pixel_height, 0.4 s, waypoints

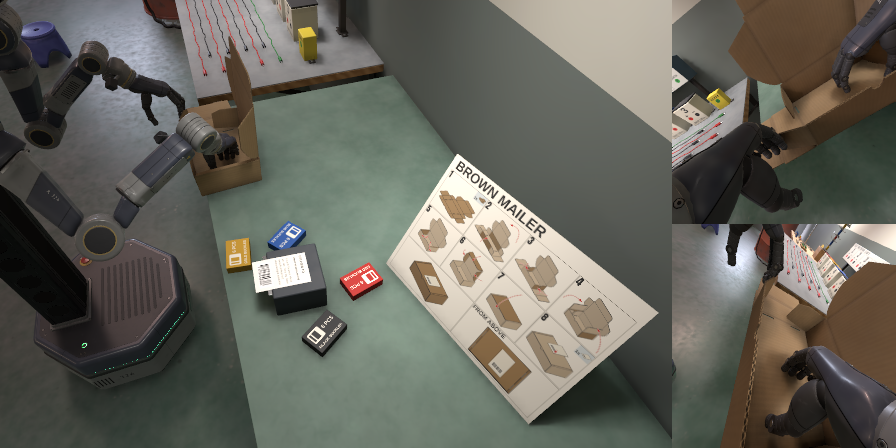R -325 821 892, 1 100 0, 2 0 100, 66, tips 15 8 125, 21 89 125, 4 90 125, -12 91 122, -28 91 108. L -504 788 1069, 11 99 -10, -93 6 -37, 60, tips 15 -10 125, 21 -85 125, 4 -84 125, -12 -85 122, -27 -88 109. Base. Camera 838, 0 77 64, 100 0 0

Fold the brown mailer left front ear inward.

R220169006497500501504t500497500i500500500m500501501r500499500l500501500 L184122054497518504501t500500500i500500500m500499500r500500500l500500500 B500500500
